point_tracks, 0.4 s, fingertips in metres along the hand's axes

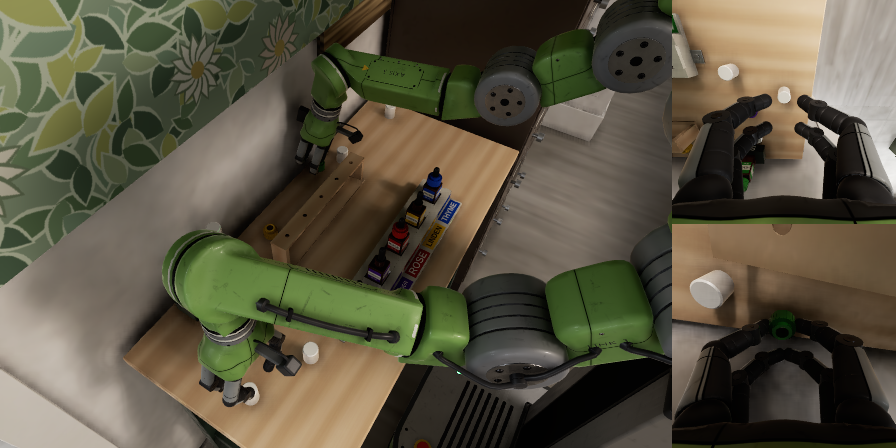R -57 -146 1038, -23 55 81, -33 73 -59, 22, tips 19 -20 146, 18 18 146, -18 5 142, -18 -6 142. L -123 205 631, -2 62 78, -53 66 -54, 28, tips 18 22 147, 18 -22 147, -18 -22 147, -18 22 147. Base. Camera 763, 2 -62 -78
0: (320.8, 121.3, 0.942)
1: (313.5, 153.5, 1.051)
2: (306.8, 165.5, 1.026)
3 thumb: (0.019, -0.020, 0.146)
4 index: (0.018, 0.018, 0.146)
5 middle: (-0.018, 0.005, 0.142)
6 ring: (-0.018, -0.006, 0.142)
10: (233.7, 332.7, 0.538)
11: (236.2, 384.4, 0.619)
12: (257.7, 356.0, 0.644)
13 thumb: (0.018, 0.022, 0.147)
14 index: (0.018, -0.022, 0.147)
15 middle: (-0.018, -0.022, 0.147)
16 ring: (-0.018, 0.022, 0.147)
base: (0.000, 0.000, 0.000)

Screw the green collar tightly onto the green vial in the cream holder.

0: (330.7, 110.8, 0.861)
1: (316.0, 155.2, 0.953)
2: (320.9, 163.8, 0.937)
3 thumb: (0.019, -0.009, 0.143)
4 index: (0.018, 0.004, 0.141)
5 middle: (-0.018, 0.003, 0.141)
6 ring: (-0.018, -0.003, 0.141)
10: (234.4, 332.9, 0.537)
11: (236.8, 384.6, 0.618)
12: (258.2, 356.2, 0.644)
16 ring: (-0.018, 0.021, 0.147)
